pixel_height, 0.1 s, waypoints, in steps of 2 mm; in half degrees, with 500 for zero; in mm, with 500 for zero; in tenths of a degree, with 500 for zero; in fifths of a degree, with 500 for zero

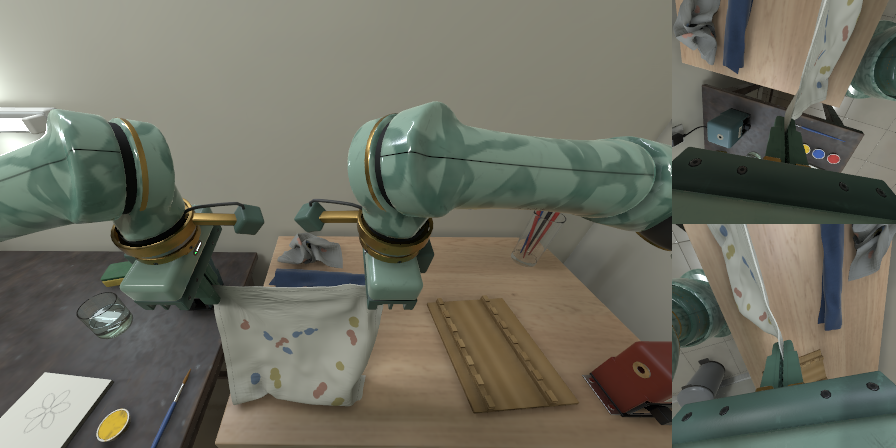R 56 280 222, 0 98 20, 1 -20 98, 2. L -174 284 225, 0 98 21, -1 21 -98, 2. Base. Head 0 36. Camera 1308, 0 59 81, 100 0 0

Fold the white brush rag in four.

R372286506504500500501 L220285504504500500501 B500500500 E500505
